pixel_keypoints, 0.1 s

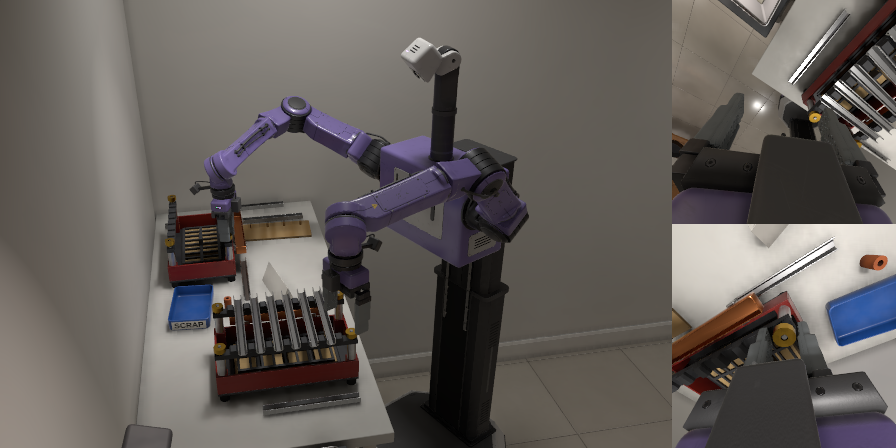R -315 28 1986, 1 89 46, -15 46 -88, 34. L 20 186 1404, 1 89 46, -59 -37 72, 94. Base. Camera 1975, -1 -89 -46

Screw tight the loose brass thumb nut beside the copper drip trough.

R387457500393511492390516507 L509559500 B500500500
